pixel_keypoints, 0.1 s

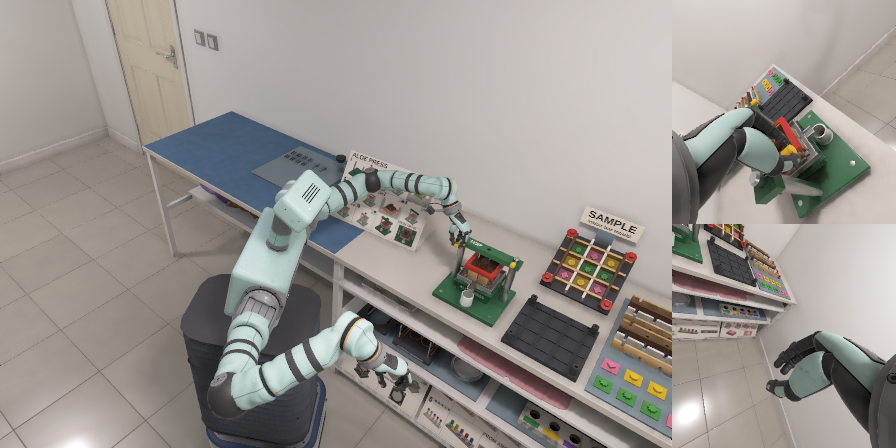R 124 363 1059, -3 80 61, 100 8 -5, 17, tips 13 24 105, 20 54 105, 5 54 105. L 418 70 1617, -7 82 56, -78 -40 48, 5, tips 14 -27 104, 13 -51 105, 6 -38 52. Base. Camera 1240, 3 -79 -61

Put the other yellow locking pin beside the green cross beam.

R559687500544736500563739500t500500500 L627485500617527499621530502t501493498i501507498m500500500 B500500500
